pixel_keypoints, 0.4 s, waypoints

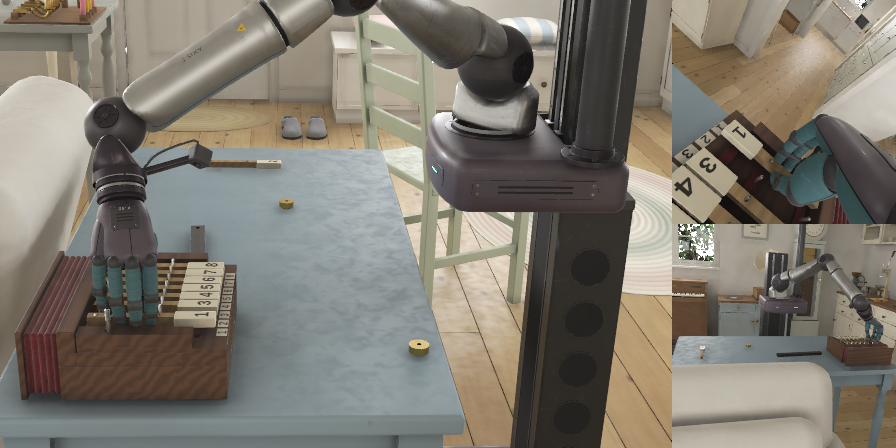R -233 108 1226, 2 95 32, 23 30 -92, 7, tips 16 36 124, 21 59 125, 4 57 125, -13 53 121, -27 54 109. Base. Camera 1431, 2 -93 -36

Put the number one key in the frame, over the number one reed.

R300483498307615500308631495t500496500i500504500m500504500r500503500l500504500 B500500500
